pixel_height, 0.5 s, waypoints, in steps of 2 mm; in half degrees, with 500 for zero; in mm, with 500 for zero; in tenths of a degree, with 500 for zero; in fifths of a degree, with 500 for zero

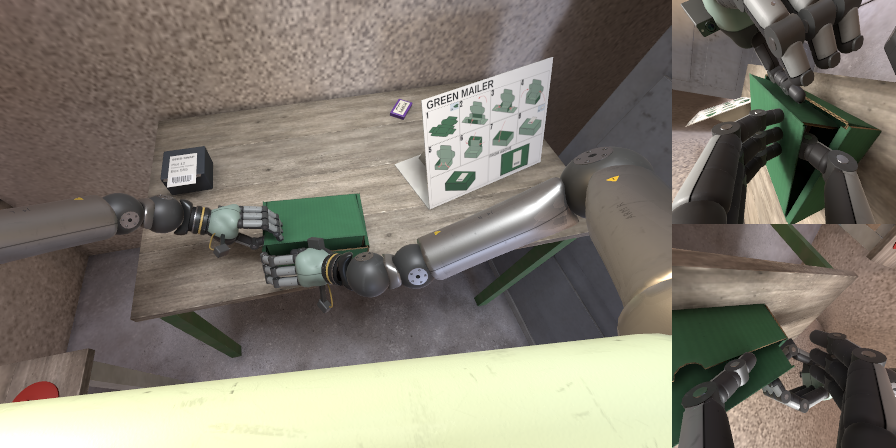R -118 630 293, -75 54 37, -64 -47 -61, 62, tips 0 -42 145, 23 37 147, 0 37 147, -23 38 146. L -140 625 359, 89 44 6, -40 86 -31, 3, tips 0 12 144, 23 -9 144, 0 -8 145, -23 -8 145. Base. Head -6 58. Camera 1541, 0 85 52, 100 0 0

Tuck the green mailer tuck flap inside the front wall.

R283263459493503501498t500501500i500499500m500499500r500499500 L275232457500500500497t500473484i500513494m500513494r500511495 B500500500 E499500
